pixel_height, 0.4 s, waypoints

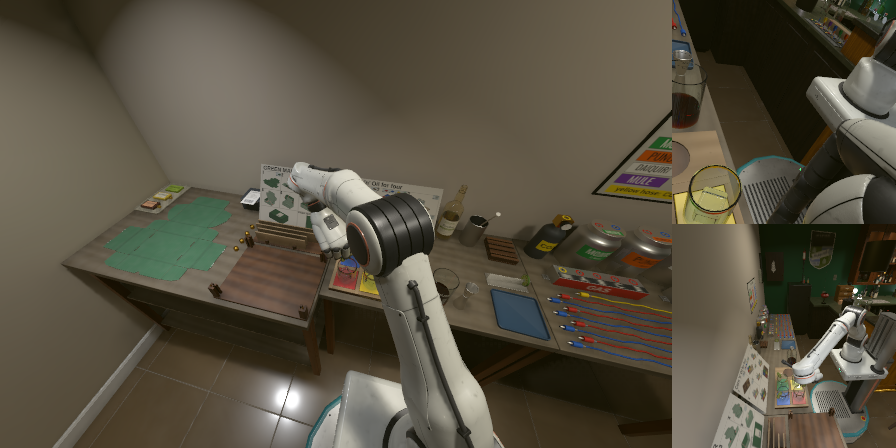R 35 613 495, 16 98 9, 52 -1 -85, 0, tips 22 55 177, 25 75 179, 9 64 89, -14 61 79, -31 60 72. Base. Camera 816, 0 69 72, 100 0 0

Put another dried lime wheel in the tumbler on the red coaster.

R337260158500501501500t502514496i502486495m500500500r500500500l501499500 B500500500
